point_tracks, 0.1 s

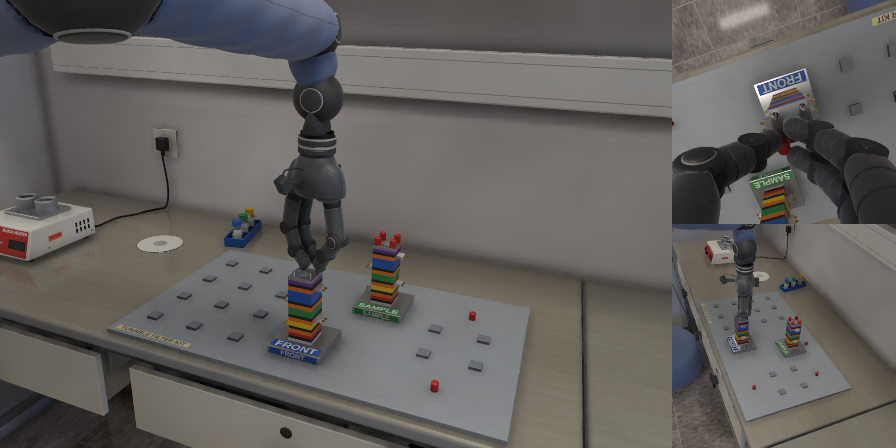R -36 55 925, -4 93 36, -72 -27 64, 2, tips 0 -14 177, 15 9 177, -15 14 179. Base. Camera 552, 2 -94 -34
0: (315.1, 187.4, 0.882)
1: (318.1, 257.9, 0.917)
2: (308.9, 253.7, 0.932)
3: (0.000, -0.014, 0.177)
4: (0.015, 0.009, 0.177)
5: (-0.015, 0.014, 0.179)
base: (0.000, 0.000, 0.000)

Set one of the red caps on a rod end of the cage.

0: (314.7, 188.4, 0.882)
1: (317.2, 258.6, 0.919)
2: (309.0, 254.9, 0.932)
3: (0.000, -0.010, 0.176)
4: (0.015, 0.008, 0.177)
5: (-0.015, 0.010, 0.177)
